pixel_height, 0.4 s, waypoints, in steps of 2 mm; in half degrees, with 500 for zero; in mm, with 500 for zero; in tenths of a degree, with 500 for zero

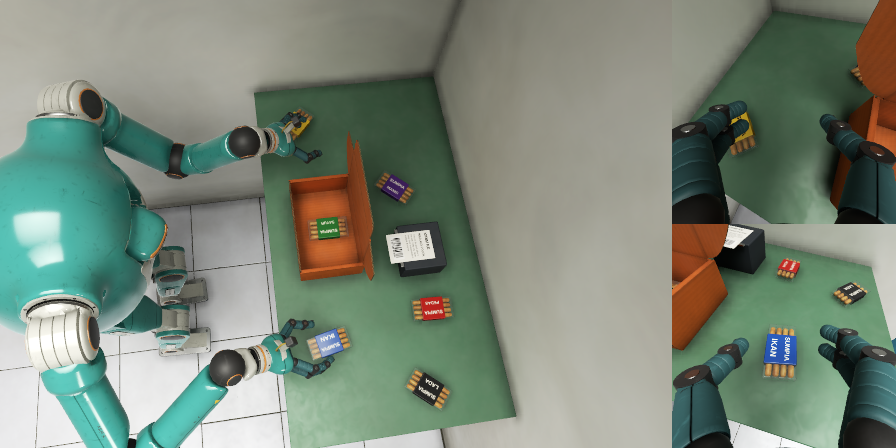R 19 1222 154, 78 56 28, 42 -13 -90, 79, tips 0 -49 146, 12 47 147, -12 47 147. L -12 1198 681, 61 66 45, 49 13 -86, 80, tips 0 49 145, 12 -48 147, -12 -48 147. Base. Camera 2116, 5 94 35, 100 -5 0

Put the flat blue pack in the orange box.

R316343447500500500501t500500500i500501500m500501500 L305129458500500500501t500500500i500500500m500500500 B501500500
